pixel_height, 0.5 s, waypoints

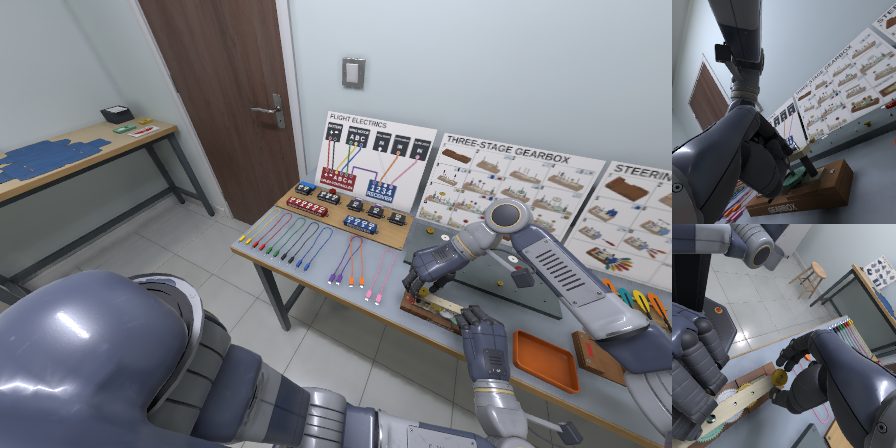R 211 493 271, 0 100 0, -99 0 -15, 30, tips 15 24 125, 24 69 125, 7 69 125, -10 41 64, -22 40 59. L 306 504 216, 10 54 84, -6 84 -53, 0, tips 21 -44 80, 17 -48 125, 6 -43 74, -10 -40 66, -22 -38 60. Base. Camera 574, 0 70 71, 100 0 0

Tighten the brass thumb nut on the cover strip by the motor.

R423289082500443501501t500500500i500500500m500500500r500499501l501500501 L467314063499500501500t501499501i502513494m500500501r500500500l500500501 B500500500
